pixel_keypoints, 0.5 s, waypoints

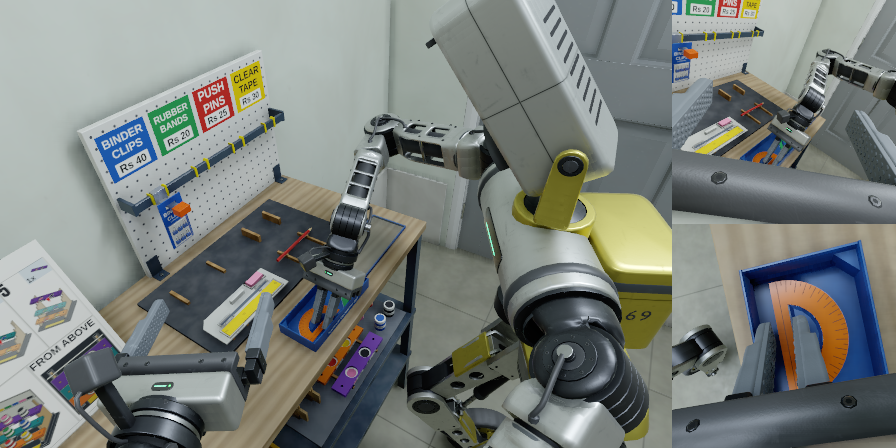R -28 192 851, -25 94 22, -82 -33 46, 16. L -133 92 449, 6 -58 81, 99 -9 -14, 110. Base. Camera 712, -5 -77 -63

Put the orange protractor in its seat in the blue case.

R499542481491632481477620482 L332787500 B500500500
